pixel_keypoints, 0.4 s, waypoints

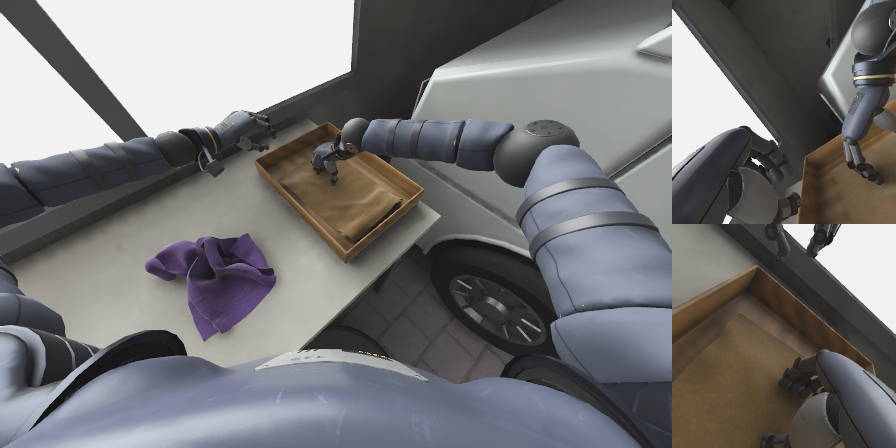R -32 -151 702, 0 53 85, -66 -63 40, 54, tips 15 12 125, 21 81 125, 4 81 125, -12 82 122, -27 84 109. L -187 -229 616, 45 1 89, -53 81 25, 20, tips 15 -29 124, 21 -64 125, 4 -65 125, -13 -64 122, -28 -67 109. Base. Head 3 58. Camera 537, 0 -53 -85

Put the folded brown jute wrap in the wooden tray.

R488381501497437503484422497t500507500i500493500m500493500r500492500l500492500 L394347501427386503436363499t500500501i500500500m500500500r500500500l500499500 B500500500 E499500
